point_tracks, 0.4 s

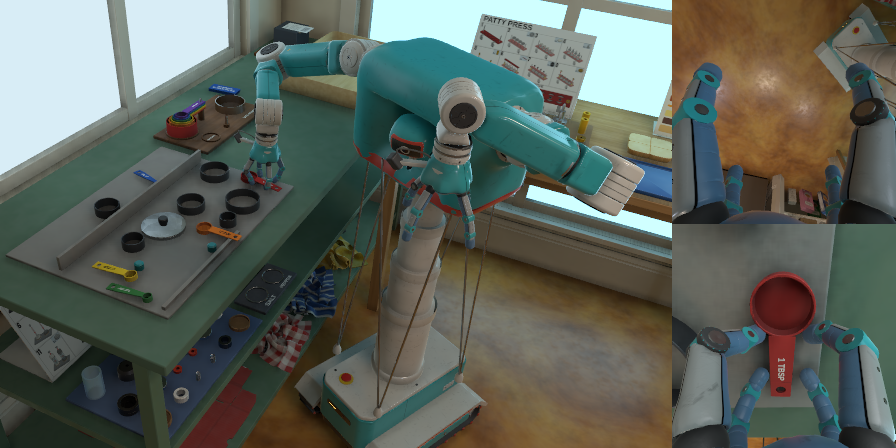R -204 -123 1805, -13 79 60, 93 -11 35, 49, tips 0 -31 123, 31 0 123, 0 31 123, -30 0 123. L 173 -5 1095, -8 81 58, -63 -49 60, 126, tips 0 73 123, 73 0 123, 0 -73 123, -73 0 123. Base. Camera 987, 7 -81 -58
0: (265.2, 142.2, 1.733)
1: (250.4, 180.2, 1.793)
2: (274.1, 178.1, 1.817)
3: (0.000, -0.031, 0.123)
4: (0.031, 0.000, 0.123)
5: (0.000, 0.031, 0.123)
6: (-0.030, 0.000, 0.123)
10: (449.2, 158.6, 1.026)
11: (406.7, 200.0, 1.139)
12: (469.1, 241.5, 1.051)
13: (0.000, 0.073, 0.123)
14: (0.073, 0.000, 0.123)
15: (0.000, -0.073, 0.123)
16: (-0.073, 0.000, 0.123)
base: (0.000, 0.000, 0.000)

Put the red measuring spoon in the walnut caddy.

0: (265.1, 142.1, 1.733)
1: (252.8, 180.0, 1.795)
2: (271.6, 178.3, 1.815)
3: (0.000, -0.022, 0.123)
4: (0.024, 0.000, 0.123)
5: (0.000, 0.024, 0.123)
6: (-0.024, 0.000, 0.123)
